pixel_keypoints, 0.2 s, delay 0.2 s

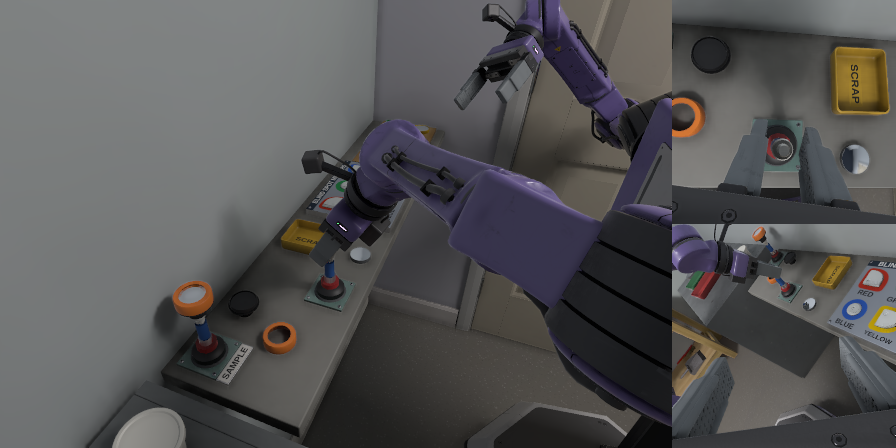R 266 -231 784, -61 77 -19, -43 -12 89, 94. L -14 38 664, -43 55 72, 50 -52 69, 30. Base. Camera 518, -1 -80 -59

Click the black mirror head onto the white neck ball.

R679242500 L516449470492501488465543458 B500500500
